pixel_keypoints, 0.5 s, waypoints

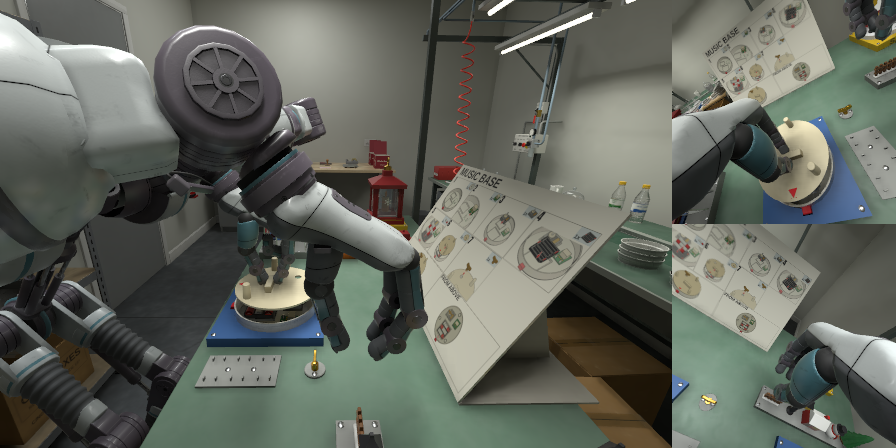R 25 116 321, 0 95 31, 100 0 2, 18, tips 22 38 154, 34 77 155, 9 76 155. L -120 94 563, -1 95 30, -98 4 -18, 0, tips 21 -44 153, 24 -70 154, 9 -55 79. Camera 346, 1 -95 -31

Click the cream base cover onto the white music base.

R525502500506662500538661500t500502500i500498499m500499500 L430484503428577502439575502t502481493i503518493m500500500
